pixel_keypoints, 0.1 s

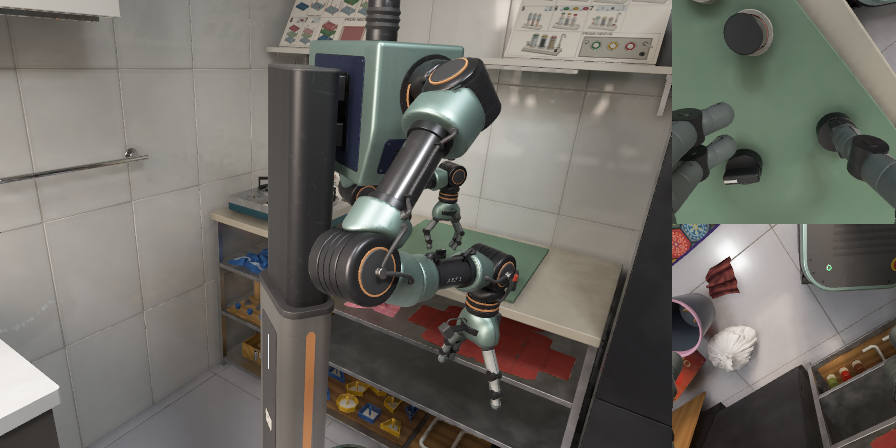R 260 295 916, -4 94 35, -40 -33 85, 126, tips 0 -75 146, 12 74 147, -12 74 147. L 341 66 1525, -5 94 35, -98 1 -19, 62, tips 0 40 146, 12 -39 147, -12 -39 147. Base. Camera 1446, 5 -94 -34

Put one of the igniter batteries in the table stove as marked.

R641646499i500500500m500500500 L609477500591529499617529500t500500500i500500500m500500500 B500470476
